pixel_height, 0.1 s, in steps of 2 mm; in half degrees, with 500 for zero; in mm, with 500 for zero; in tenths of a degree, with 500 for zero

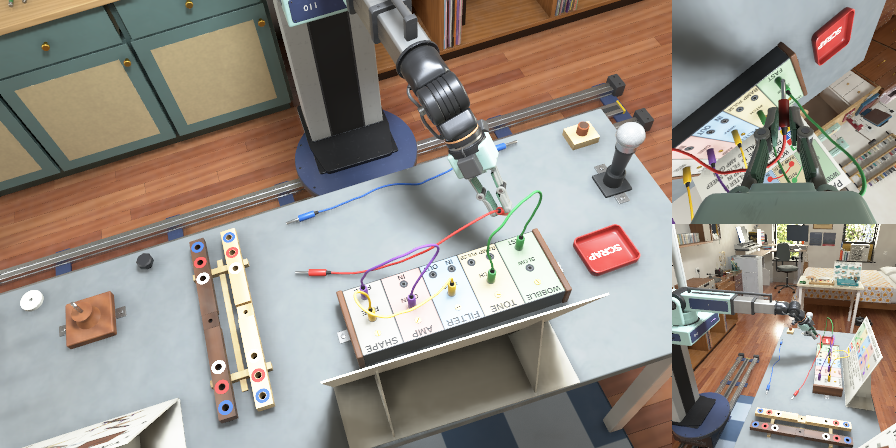R 169 952 644, 41 79 -46, 87 -49 -7, 13. Base. Camera 1903, -12 83 55, 99 14 0

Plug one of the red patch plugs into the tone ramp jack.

R494210475482491512487 B500500500
